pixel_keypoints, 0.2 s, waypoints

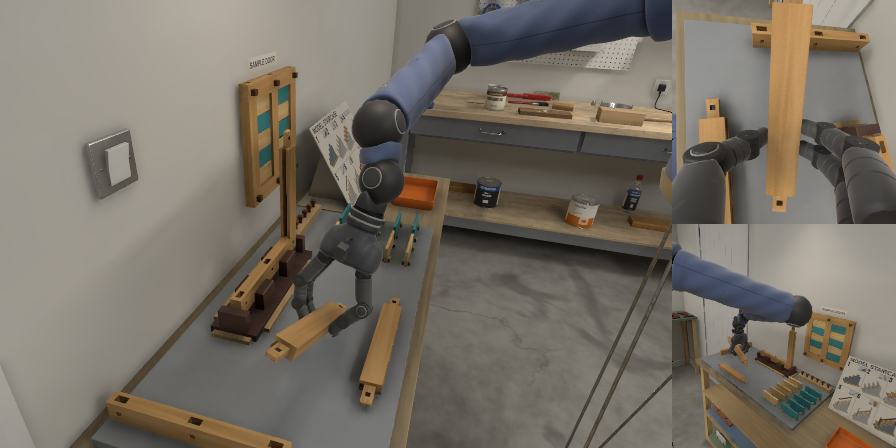R -24 166 795, -38 91 17, -86 -42 29, 33, tips 0 -29 176, 15 27 178, -15 27 178. Base. Camera 637, 4 -88 -46

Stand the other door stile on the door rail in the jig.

R514536525486628502470610502t500524491i500480493m500481494
